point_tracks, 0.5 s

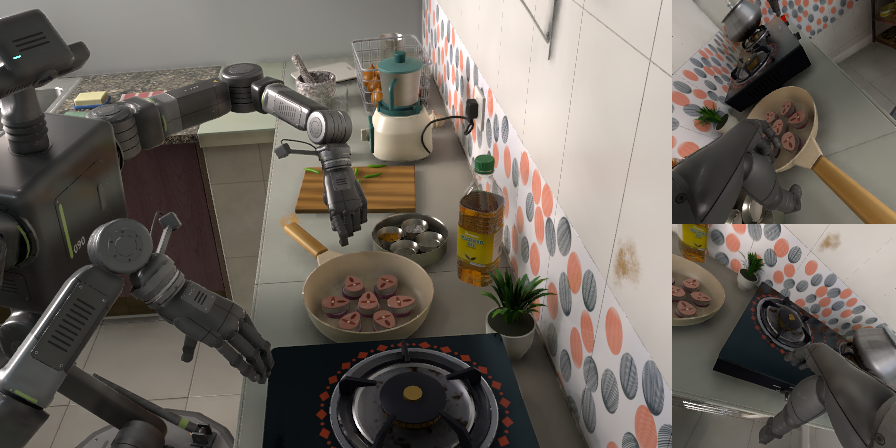R -154 190 919, 7 84 54, 98 6 -20, 96, tips 15 -12 123, 21 106 124, 4 106 125, -13 107 122, -28 104 102. L 8 27 1324, 7 84 54, -22 -52 83, 38, tips 16 -8 120, 16 -78 109, 7 -44 74, -10 -40 66, -22 -39 60. Base. Camera 1631, -7 -84 -54
0: (210.9, 291.4, 0.854)
1: (186.9, 354.0, 0.931)
2: (264.7, 362.1, 0.907)
3: (0.015, -0.012, 0.123)
4: (0.021, 0.106, 0.124)
5: (0.004, 0.106, 0.125)
6: (-0.013, 0.107, 0.122)
7: (-0.028, 0.104, 0.102)
10: (334.9, 184.7, 1.259)
11: (335.7, 228.7, 1.348)
12: (342.0, 244.0, 1.300)
13: (0.016, -0.008, 0.120)
14: (0.016, -0.078, 0.109)
15: (0.007, -0.044, 0.074)
16: (-0.010, -0.040, 0.066)
17: (-0.022, -0.039, 0.060)
base: (0.000, 0.000, 0.000)

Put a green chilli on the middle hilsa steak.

0: (211.2, 291.0, 0.854)
1: (187.1, 353.7, 0.931)
2: (264.9, 361.8, 0.908)
10: (341.8, 161.7, 1.356)
11: (341.0, 207.5, 1.434)
12: (349.0, 213.9, 1.410)
13: (0.017, -0.028, 0.107)
14: (0.018, -0.067, 0.108)
